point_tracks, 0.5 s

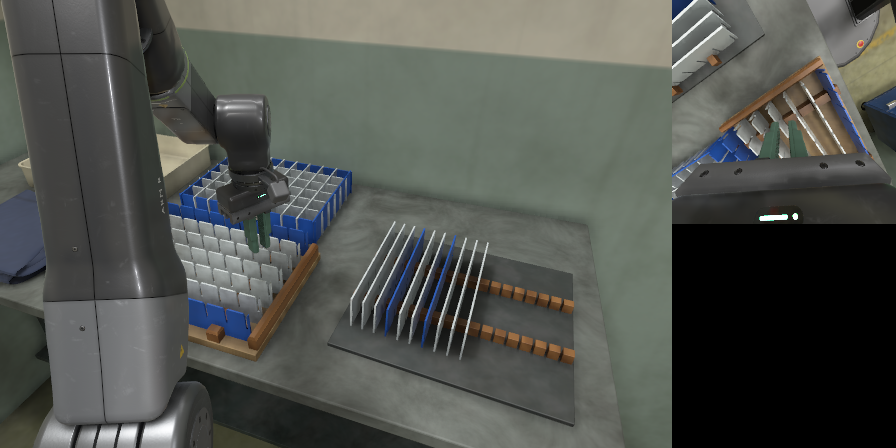R -135 32 795, -1 83 56, -75 36 -54, 12. Base. Camera 630, 0 -83 -56
0: (251.6, 181.5, 0.727)
1: (265.9, 238.0, 0.804)
2: (250.3, 245.1, 0.786)
base: (0.000, 0.000, 0.000)

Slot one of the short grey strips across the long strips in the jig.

0: (327.3, 181.5, 0.729)
1: (337.0, 239.4, 0.801)
2: (319.3, 243.2, 0.792)
